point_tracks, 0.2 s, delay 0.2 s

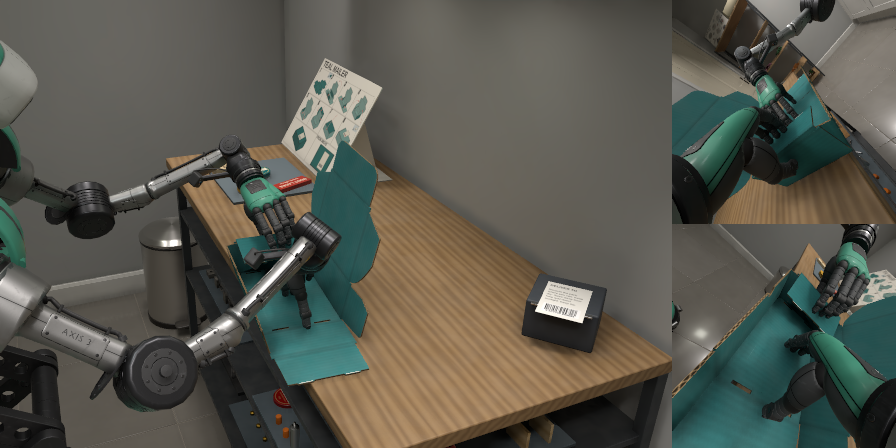R -72 152 1240, 5 89 46, -35 -41 84, 96, tips 16 -9 123, 21 106 124, 5 106 126, -13 107 121, -28 105 102. L -131 41 1356, 32 93 19, -34 -7 94, 47, tips 16 -21 124, 21 -84 125, 4 -82 125, -13 -78 121, -28 -72 109. Base. Camera 1452, 1 -91 -42
0: (290.9, 248.5, 1.185)
1: (306.1, 321.8, 1.191)
2: (287.1, 289.4, 1.288)
3: (0.016, -0.009, 0.123)
4: (0.021, 0.106, 0.124)
5: (0.005, 0.106, 0.126)
6: (-0.013, 0.107, 0.121)
7: (-0.028, 0.105, 0.102)
10: (250.2, 187.5, 1.333)
11: (266.4, 241.6, 1.387)
12: (274.6, 245.0, 1.324)
13: (0.016, -0.021, 0.124)
14: (0.021, -0.084, 0.125)
15: (0.004, -0.082, 0.125)
16: (-0.013, -0.078, 0.121)
17: (-0.028, -0.072, 0.109)
base: (0.000, 0.000, 0.000)

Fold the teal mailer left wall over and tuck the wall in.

0: (292.8, 253.2, 1.193)
1: (307.3, 326.3, 1.196)
2: (288.3, 294.9, 1.294)
3: (0.017, -0.008, 0.123)
5: (0.005, 0.108, 0.126)
7: (-0.028, 0.104, 0.102)
10: (242.3, 193.8, 1.343)
11: (267.7, 245.9, 1.385)
12: (274.3, 245.9, 1.335)
13: (0.016, -0.017, 0.124)
14: (0.021, -0.078, 0.125)
15: (0.004, -0.079, 0.125)
16: (-0.013, -0.080, 0.121)
17: (-0.028, -0.080, 0.109)
